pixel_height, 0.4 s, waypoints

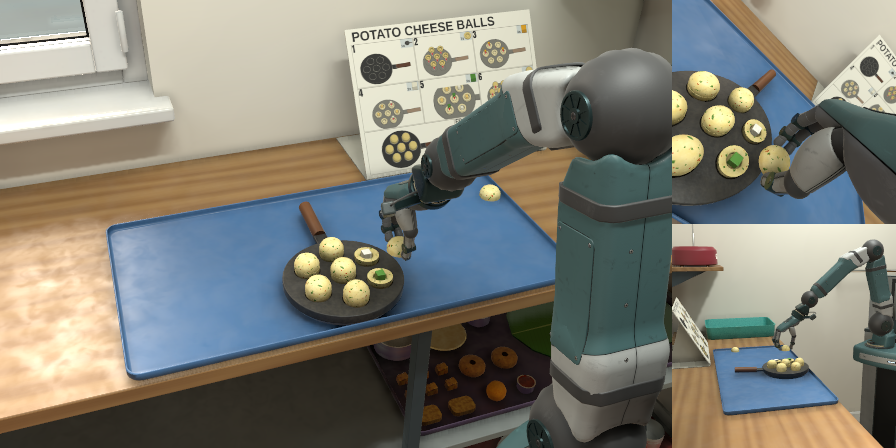R 107 685 939, 0 100 0, -31 0 95, 34, tips 15 21 124, 24 71 125, 6 71 125. Base. Camera 775, 0 57 82, 100 -1 0

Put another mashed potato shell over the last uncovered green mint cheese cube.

R379264062499493501485t500506499i499497500m500497499 B500500500
